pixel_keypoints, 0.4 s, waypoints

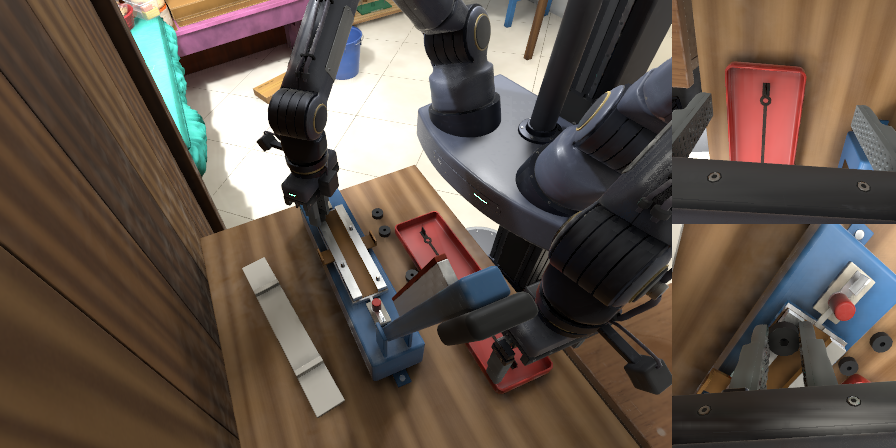R -32 -19 763, 11 64 76, 47 -71 53, 22. L 259 170 523, 10 64 76, -93 33 -15, 110. Base. Camera 666, -10 -64 -76

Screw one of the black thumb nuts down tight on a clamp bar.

R472413499475500494489468504 L727628501654722500739665501 B500500500
